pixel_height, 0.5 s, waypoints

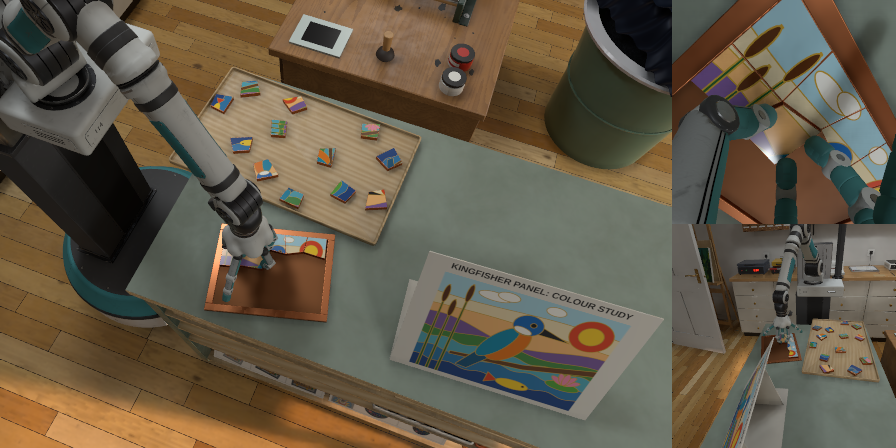R -141 1079 440, 0 100 0, 99 0 -10, 38, tips 0 -22 147, 112 -36 129, 14 22 149, -17 27 149, -112 -36 129. Base. Camera 1113, 4 90 43, 100 -4 0

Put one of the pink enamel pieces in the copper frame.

R252253032500500500513t500493498i500500500m503505499r491501499 B500500500
